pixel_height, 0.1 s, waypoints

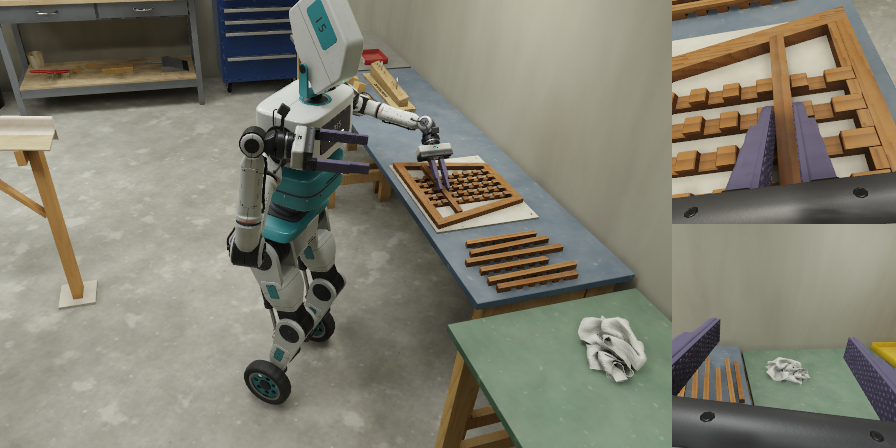R 89 638 1175, 100 7 -2, -3 1 -100, 128. L 440 1093 1777, 23 59 -77, -96 0 -28, 19. Base. Camera 1130, 2 58 81, 100 -4 0

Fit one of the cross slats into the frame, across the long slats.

R363153492 L442188030500500500481 B500500501
